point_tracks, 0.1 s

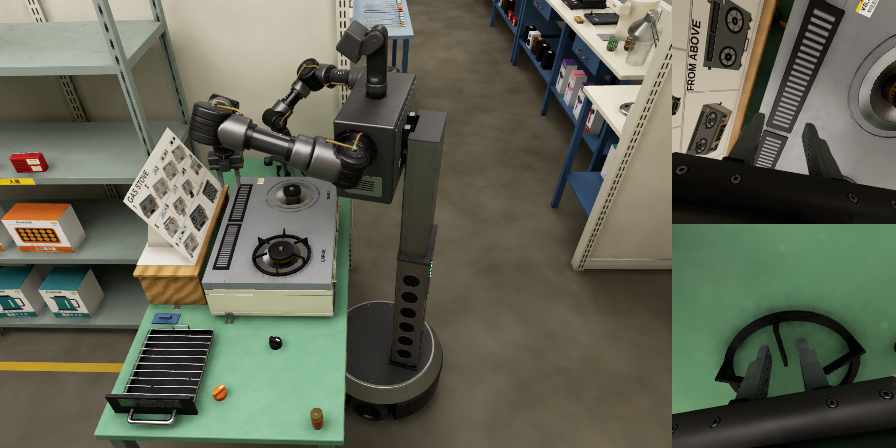R -209 -229 2174, 12 66 74, -84 -32 43, 30. L -365 -141 1683, 1 76 65, 100 -6 6, 44. Base. Camera 2120, -4 -76 -65
0: (283.0, 151.1, 2.085)
1: (292.9, 173.4, 2.163)
2: (283.9, 170.3, 2.185)
10: (223.9, 152.6, 1.606)
11: (238.8, 181.7, 1.685)
12: (220.1, 182.8, 1.682)
base: (0.000, 0.000, 0.000)

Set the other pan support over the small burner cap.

0: (283.0, 151.2, 2.085)
1: (292.8, 173.5, 2.163)
2: (283.8, 170.3, 2.184)
10: (216.4, 150.5, 1.552)
11: (231.1, 180.4, 1.633)
12: (213.0, 182.2, 1.625)
